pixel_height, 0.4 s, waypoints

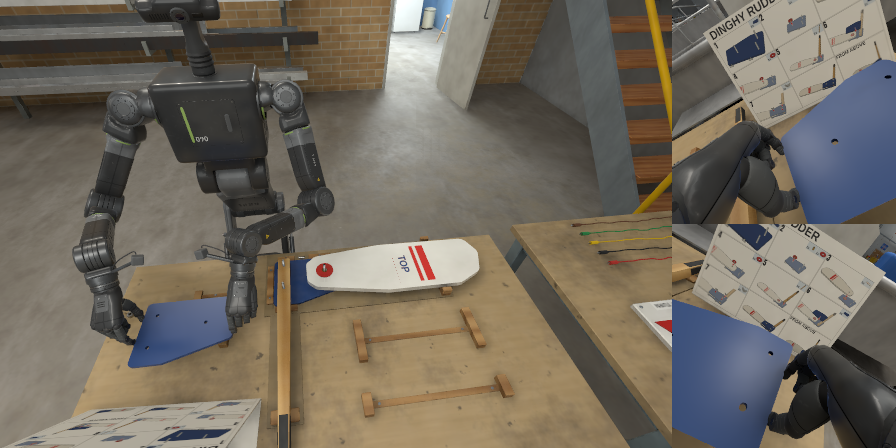R -527 764 378, 19 98 2, 11 0 -99, 32, tips 14 14 125, 16 79 126, 6 44 74, -10 40 66, -21 39 60. L -274 767 412, -19 98 -2, -13 -1 99, 32, tips 14 -14 124, 15 -79 125, 6 -44 75, -10 -41 66, -21 -39 60. Base. Camera 863, 0 70 71, 100 0 0

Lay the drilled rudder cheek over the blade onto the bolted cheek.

R140328099500497498499t513499500i503499500m500500501r500500500l500500500 L230317098499501502499t514499500i504500500m500500500r500500500l500500500 B490518500
